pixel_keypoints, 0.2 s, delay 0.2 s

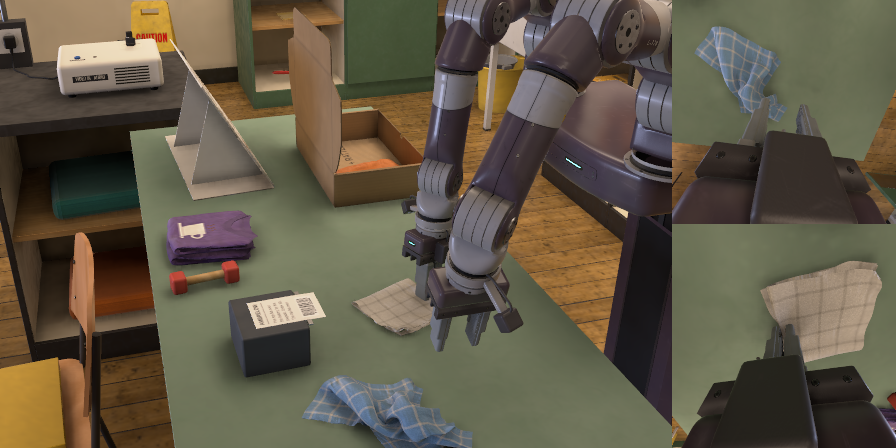R 164 121 1482, -6 91 42, -81 20 -55, 7. L 165 155 1127, -5 72 69, 97 -12 21, 41. Base. Camera 815, -1 -89 -47

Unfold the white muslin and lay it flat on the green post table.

R596509500594595500583600500 L632578500 B500500500
